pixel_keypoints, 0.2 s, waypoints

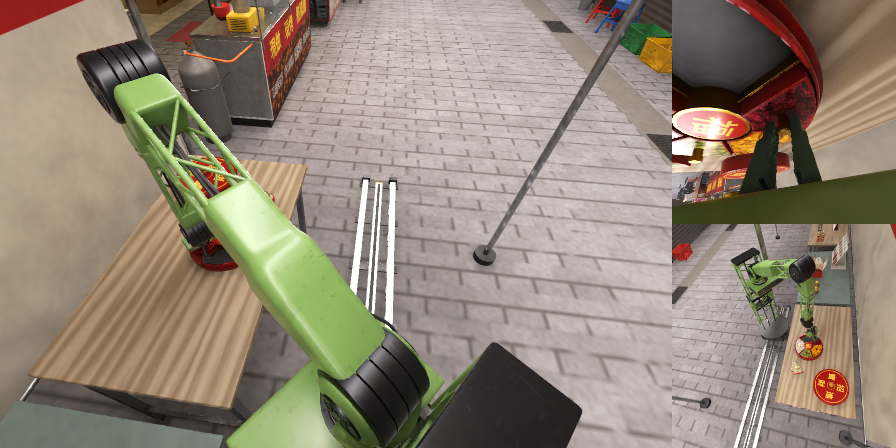R -504 75 1178, -35 25 90, -76 49 -43, 17. Base. Camera 1782, 0 -66 -75

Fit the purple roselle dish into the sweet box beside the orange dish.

R365518500373523504358534496 B500500500
